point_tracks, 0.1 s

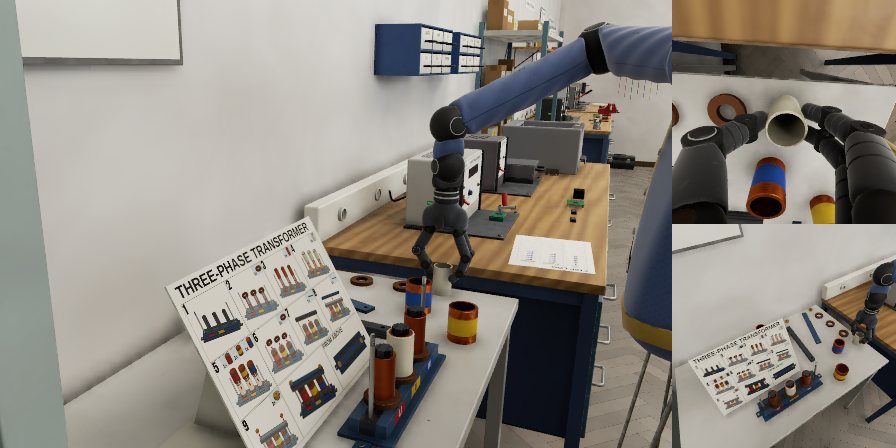R 262 117 1484, -1 97 26, 91 11 -40, 38, tips 0 -30 176, 15 30 178, -15 30 178. Base. Camera 551, 1 -97 -26
0: (443.6, 223.5, 1.454)
1: (429.5, 268.7, 1.496)
2: (452.5, 272.1, 1.473)
3: (0.000, -0.030, 0.176)
4: (0.015, 0.030, 0.178)
5: (-0.015, 0.030, 0.178)
base: (0.000, 0.000, 0.000)

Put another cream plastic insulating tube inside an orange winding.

0: (443.5, 223.4, 1.454)
1: (432.8, 269.2, 1.493)
2: (449.0, 271.6, 1.476)
3: (0.000, -0.001, 0.165)
4: (0.015, 0.007, 0.171)
5: (-0.015, 0.007, 0.171)
